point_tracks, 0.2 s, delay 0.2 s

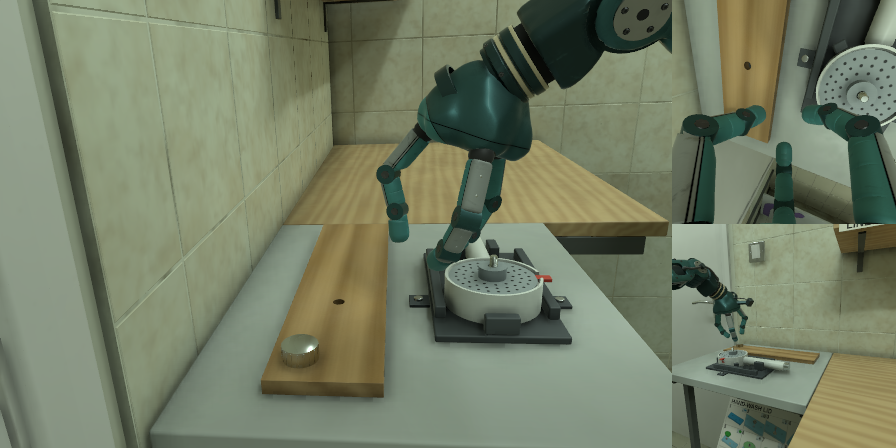R 89 16 477, -27 91 32, 86 38 -34, 43, tips 0 -30 152, 26 15 152, -26 15 152. Base. Camera 1064, -4 -95 -31
0: (477.0, 113.3, 0.438)
1: (399.9, 227.0, 0.488)
2: (463.0, 253.4, 0.466)
3: (0.000, -0.030, 0.152)
4: (0.026, 0.015, 0.152)
5: (-0.026, 0.015, 0.152)
base: (0.000, 0.000, 0.000)

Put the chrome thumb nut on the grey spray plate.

0: (374.0, 142.5, 0.402)
1: (295.9, 261.7, 0.447)
2: (359.7, 294.1, 0.425)
